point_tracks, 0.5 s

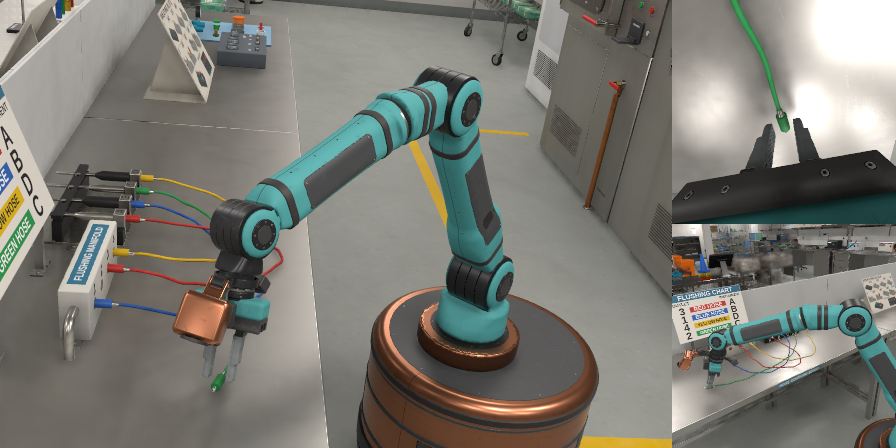R -180 227 1244, -18 98 7, 97 19 -16, 26. Camera 785, 10 -90 -43
0: (232.2, 294.1, 1.236)
1: (204.5, 366.6, 1.248)
2: (233.0, 373.2, 1.240)

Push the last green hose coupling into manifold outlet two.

0: (231.5, 301.0, 1.241)
1: (211.8, 374.9, 1.251)
2: (224.3, 377.9, 1.248)
